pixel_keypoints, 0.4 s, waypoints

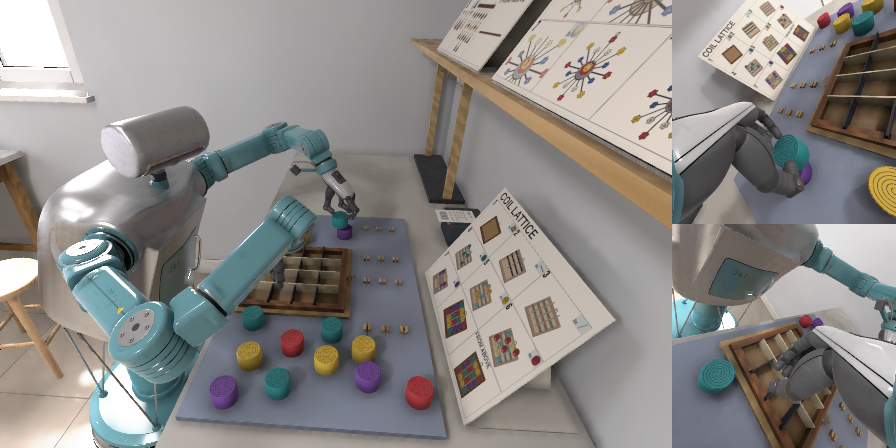R -128 120 808, -1 88 47, -35 -45 82, 16, tips 15 31 125, 21 62 125, 4 62 125. L 13 -19 1064, -2 86 51, -82 -30 48, 25, tips 16 -19 107, 16 -74 108, 6 -44 64. Base. Camera 616, 1 -86 -51

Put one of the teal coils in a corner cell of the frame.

R408530436417607451412595441t499500500i500500500m500500500 L497454424492511426502516431t500494499i501507498m500499499 B500501500
